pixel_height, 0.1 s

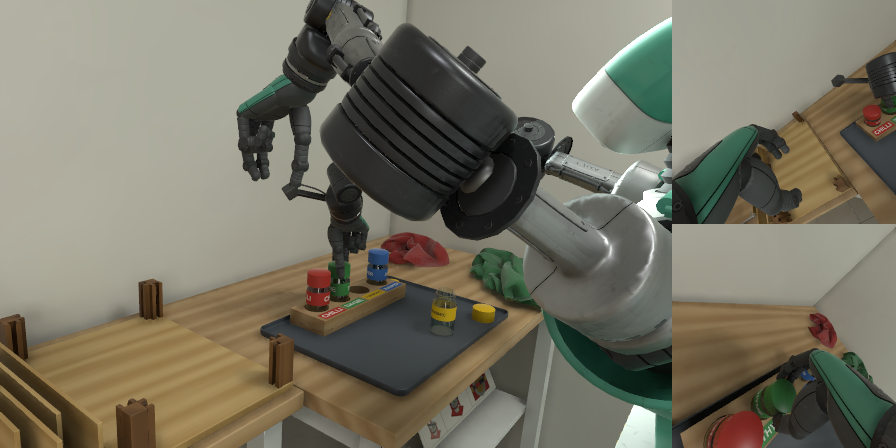R 25 347 1047, 2 100 0, 13 0 99, 41, tips 7 16 124, 25 71 125, 7 72 125, -10 43 56, -22 42 51. L -74 111 729, 0 100 -1, 78 0 -62, 52, tips 15 -13 125, 24 -80 125, 6 -80 125, -10 -41 66, -21 -39 59. Base. Camera 449, 1 24 97, 100 -5 0

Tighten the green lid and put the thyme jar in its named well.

R338265105500501500508t502496500i500507500m500506500r500499501l500499501 L276172338500500500501t500500500i500500500m500499500r500500500l501500500 B500500500
